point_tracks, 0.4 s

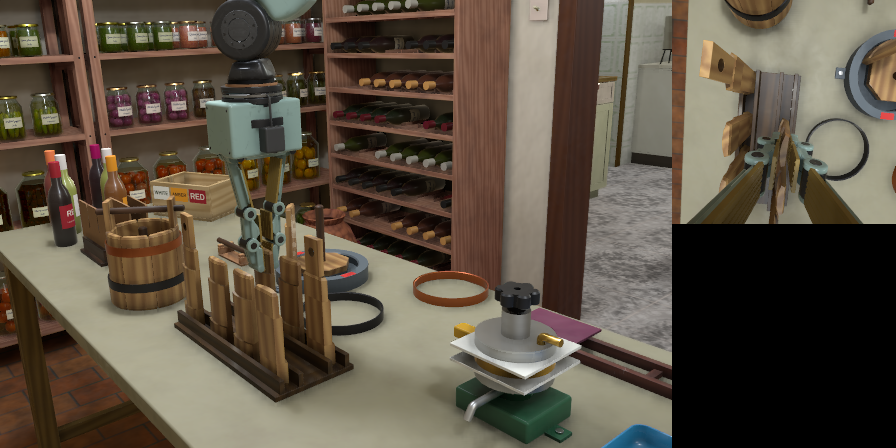R -115 48 1021, 3 96 28, 81 -19 56, 11. Base. Camera 1243, -4 -96 -28
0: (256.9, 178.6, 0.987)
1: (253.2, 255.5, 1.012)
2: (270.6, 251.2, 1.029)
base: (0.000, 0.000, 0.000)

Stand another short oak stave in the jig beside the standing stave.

0: (256.5, 172.3, 0.984)
1: (255.9, 248.8, 1.012)
2: (267.1, 246.1, 1.024)
